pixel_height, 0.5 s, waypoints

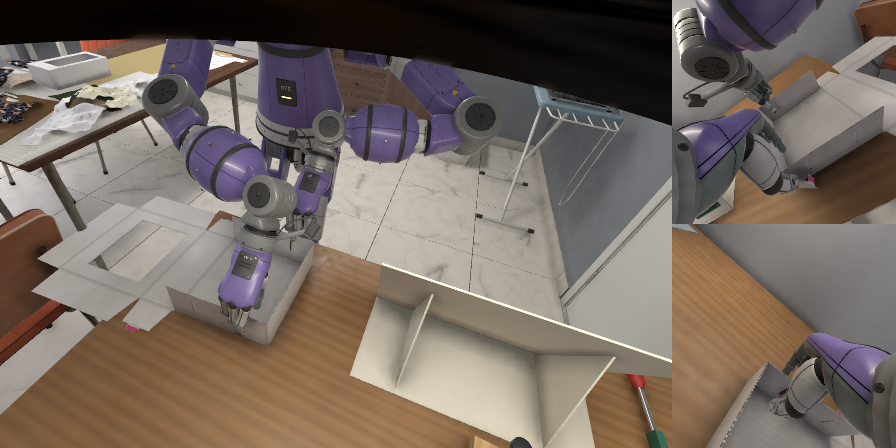R -104 537 345, -6 100 2, -30 0 -95, 23, tips 15 20 125, 15 73 125, 6 43 74, -10 40 66. L -34 503 550, -2 100 1, 34 0 94, 24, tips 15 -20 124, 15 -74 126, 6 -43 74, -10 -40 66. Base. Camera 607, 6 66 75, 100 -10 0

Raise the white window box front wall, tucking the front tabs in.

R249315069500500500499t500500500i500499500m501500500r500501500 L297239069499496499501t500500500i500501500m500500500r500500500 B500500500
